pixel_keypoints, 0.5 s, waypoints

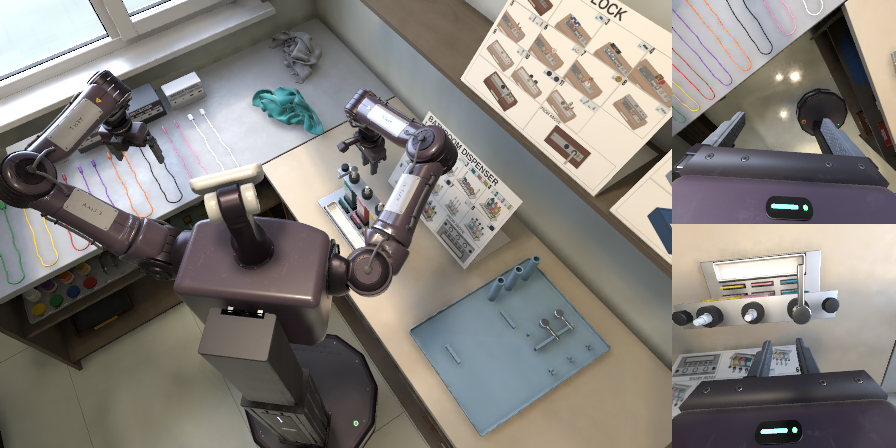R 105 -180 1505, 6 51 85, -52 -71 47, 34. L -542 -185 1332, 6 52 85, 99 8 -12, 110. Base. Camera 2190, -6 -51 -86

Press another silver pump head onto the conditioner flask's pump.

R571417506575459507562444505 L286354501328401501284397500 B500500500
